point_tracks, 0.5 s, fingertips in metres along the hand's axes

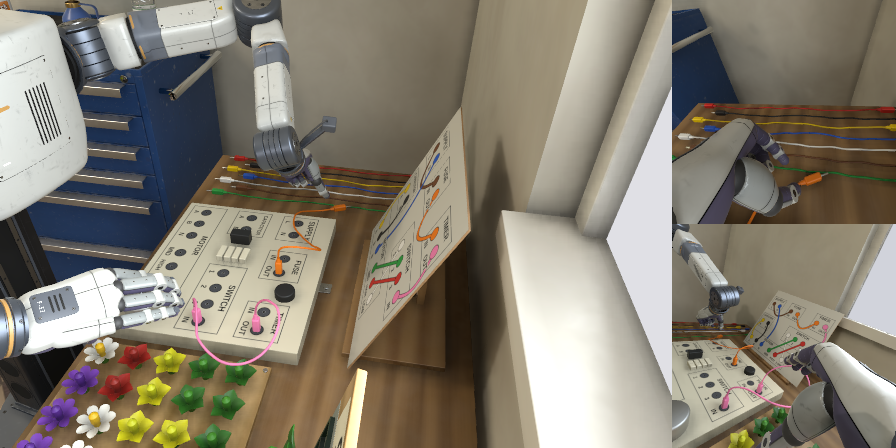R -260 109 639, 21 36 91, 84 -54 2, 96, tips 15 -12 123, 21 106 124, 4 106 125, -13 107 122, -28 104 102. L -30 -78 1103, 46 63 62, 27 57 -78, 14, tips 15 -26 124, 15 -67 126, 6 -44 75, -10 -41 66, -21 -39 60. Base. Camera 661, 2 -80 -60
0: (61.0, 286.2, 0.530)
1: (88.9, 335.0, 0.638)
2: (167.0, 284.5, 0.640)
3 thumb: (0.015, -0.012, 0.123)
4 index: (0.021, 0.106, 0.124)
5 middle: (0.004, 0.106, 0.125)
6 ring: (-0.013, 0.107, 0.122)
7 little: (-0.028, 0.104, 0.102)
10: (292.9, 146.7, 1.029)
11: (323.2, 190.9, 1.090)
12: (319.3, 182.9, 1.116)
13 thumb: (0.015, -0.026, 0.124)
14 index: (0.015, -0.067, 0.126)
15 middle: (0.006, -0.044, 0.075)
16 ring: (-0.010, -0.041, 0.066)
17 little: (-0.021, -0.039, 0.060)
base: (0.000, 0.000, 0.000)

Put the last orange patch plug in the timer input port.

0: (61.1, 286.5, 0.530)
1: (89.0, 335.2, 0.638)
2: (167.1, 284.7, 0.640)
10: (294.9, 157.3, 1.044)
11: (325.9, 199.3, 1.106)
12: (322.3, 191.0, 1.132)
15 middle: (0.006, -0.043, 0.074)
17 little: (-0.021, -0.039, 0.059)
